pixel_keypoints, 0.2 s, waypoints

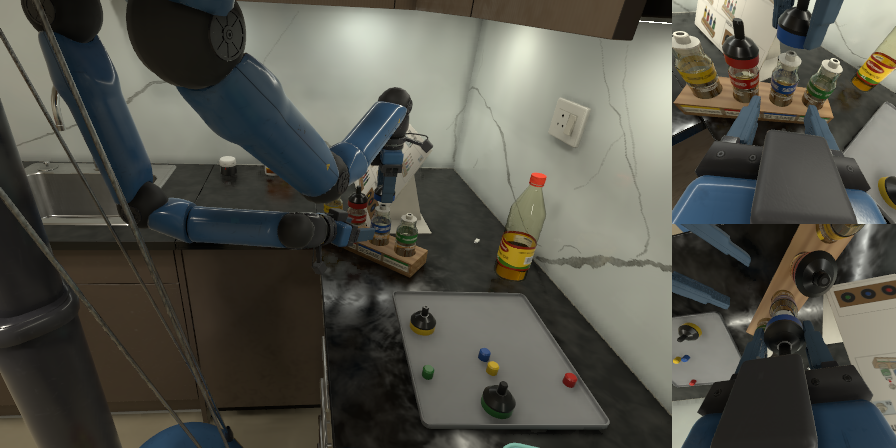R 125 -80 1052, -5 87 49, -9 -49 87, 53. L 54 11 1018, 62 -1 79, 74 35 -58, 64. Base. Camera 616, 5 -88 -48

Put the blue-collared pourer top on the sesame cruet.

R553388503550463506545447499 L490508499534514500508496500 B500500500
